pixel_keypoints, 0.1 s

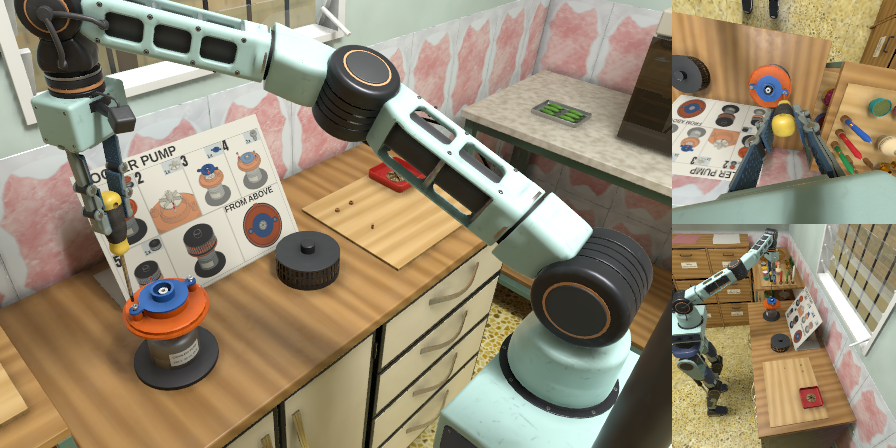R -317 -18 765, -3 80 60, -36 55 -75, 32. Base. Camera 1637, 3 -81 -59

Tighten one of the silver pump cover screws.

R255364500285467495265491504 B500500500
